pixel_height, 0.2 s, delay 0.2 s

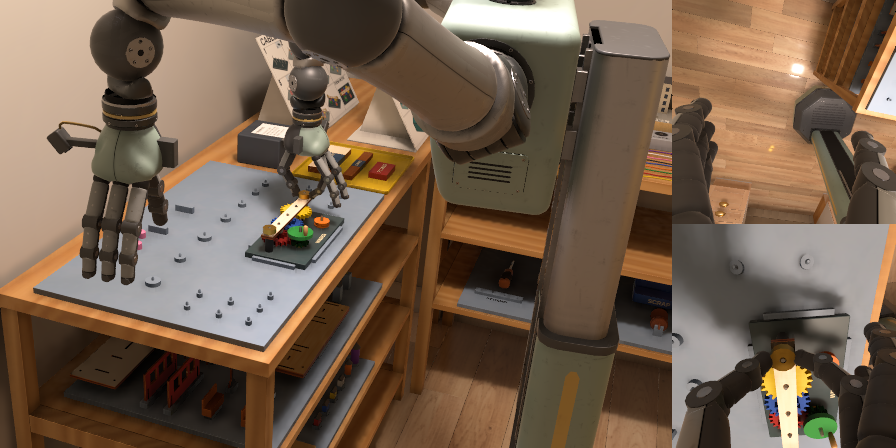R -20 727 1672, 2 100 -1, 95 -2 -32, 18, tips 0 -20 144, 23 80 145, 0 16 146, -23 78 145. L -209 480 931, 0 100 0, 21 0 98, 126, tips 0 76 145, 23 -74 147, 0 -74 147, -23 -74 147. Base. Camera 806, 3 43 90, 100 -6 0

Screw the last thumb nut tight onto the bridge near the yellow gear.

R304190079500501500504t500498501i500500500m500502500r500500500 L135238326500500500500 B500500500
